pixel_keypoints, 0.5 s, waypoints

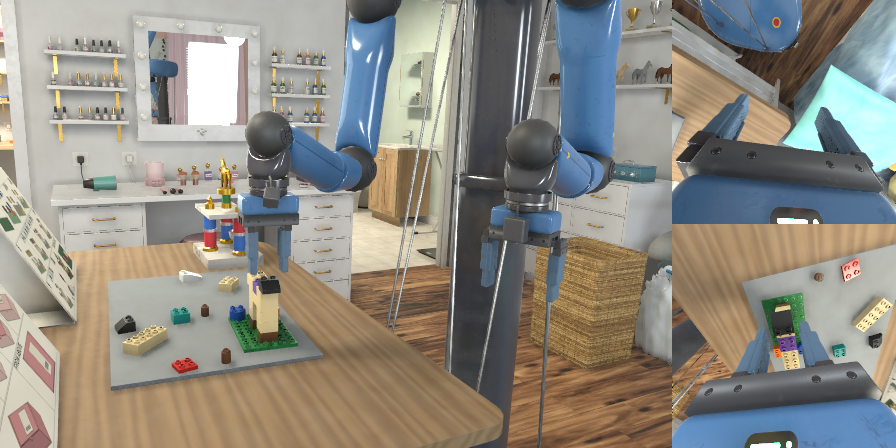R -117 71 960, -3 98 20, -94 4 -35, 43. L 291 97 885, -3 98 20, 77 15 -62, 94. Base. Camera 424, 3 -98 -20

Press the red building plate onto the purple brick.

R394469453413573460376579451 L688479500 B500500500
